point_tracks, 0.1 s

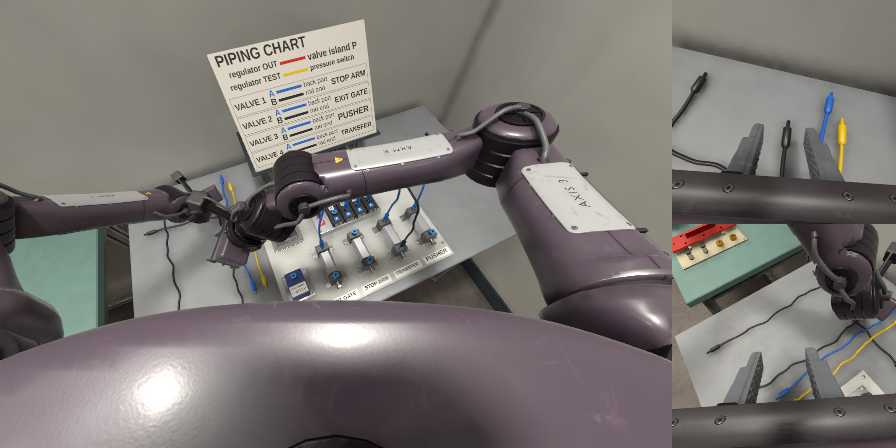R -248 46 502, -71 27 65, 10 -88 47, 43. L -445 -95 807, -43 -25 86, 82 -51 26, 41. Base. Head 0 62. Camera 1565, 0 -47 -88
0: (242.2, 230.5, 0.424)
1: (210.4, 259.4, 0.487)
2: (220.5, 231.3, 0.517)
10: (200.1, 200.9, 0.704)
11: (210.6, 190.3, 0.815)
12: (192.9, 199.0, 0.799)
base: (0.000, 0.000, 0.000)
head: (0.001, 1.081)

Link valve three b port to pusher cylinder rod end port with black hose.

0: (242.3, 230.5, 0.424)
1: (210.5, 259.3, 0.487)
2: (220.5, 231.3, 0.517)
10: (201.7, 201.9, 0.722)
11: (210.9, 192.0, 0.832)
12: (196.8, 198.4, 0.820)
head: (-0.001, 1.082)
